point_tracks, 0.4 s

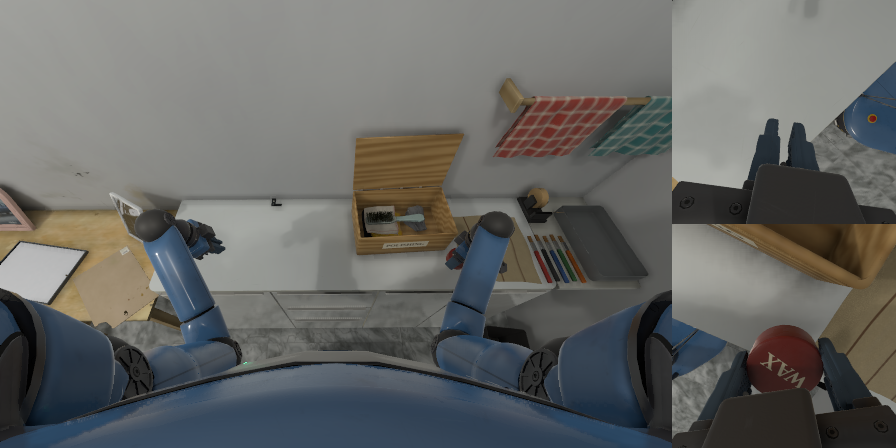R 396 110 833, 0 47 88, 78 -56 29, 67. L -357 69 774, 18 29 94, 55 76 -34, 13. Base. Head 0 58. Camera 882, 0 -53 -85
0: (474.6, 242.0, 0.727)
1: (448.3, 265.0, 0.820)
2: (465.3, 249.1, 0.846)
10: (188.4, 236.3, 0.661)
11: (219.0, 250.1, 0.769)
12: (214.7, 241.5, 0.780)
base: (0.000, 0.000, 0.000)
head: (0.002, 1.011)

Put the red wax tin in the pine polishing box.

0: (475.8, 231.0, 0.700)
1: (446.9, 252.7, 0.799)
2: (467.0, 240.9, 0.816)
10: (188.3, 236.3, 0.662)
11: (218.9, 250.1, 0.769)
12: (214.6, 241.5, 0.780)
